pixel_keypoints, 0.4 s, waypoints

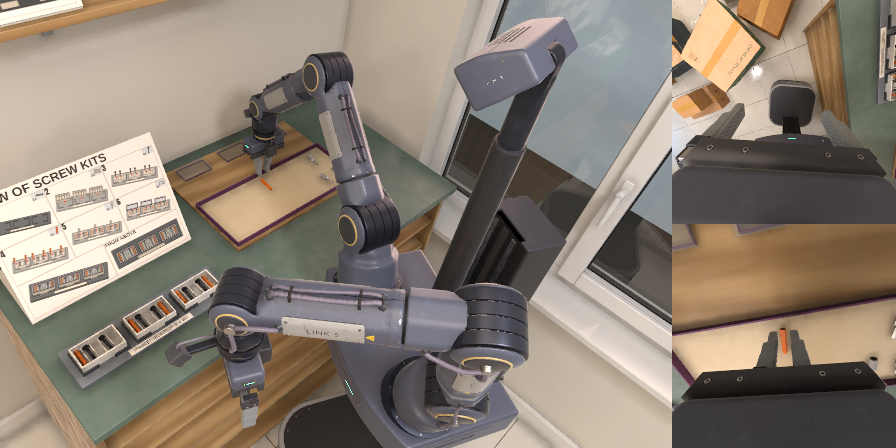R -217 -163 1636, -13 69 71, 76 -39 52, 17. L -153 254 874, -13 69 71, -35 -70 62, 110. Base. Camera 1135, 13 -69 -71

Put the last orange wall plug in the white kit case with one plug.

R427382515420433514430426514 L403677500394686500413795500 B500500500
